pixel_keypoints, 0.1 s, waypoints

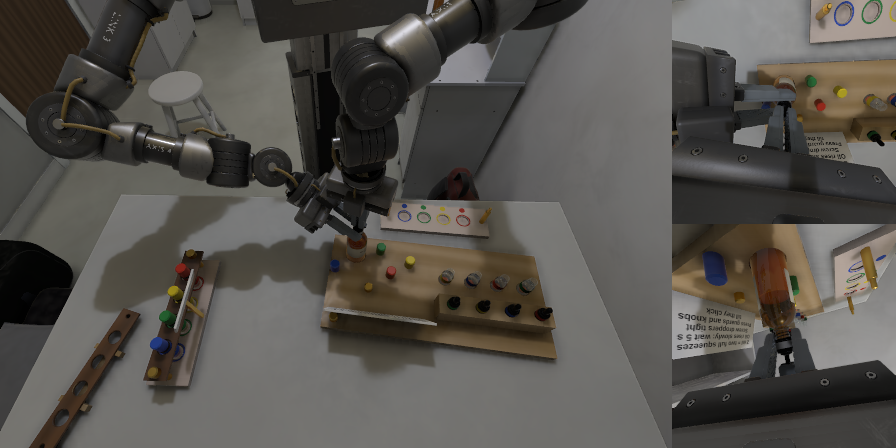R 43 12 643, 79 56 25, 40 -77 49, 20. L 44 -8 611, 1 54 84, 92 32 -22, 4. Base. Camera 666, -1 -54 -84

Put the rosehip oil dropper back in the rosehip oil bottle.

R473456499518513508522502492 L525431499525495500517490498 B500500499
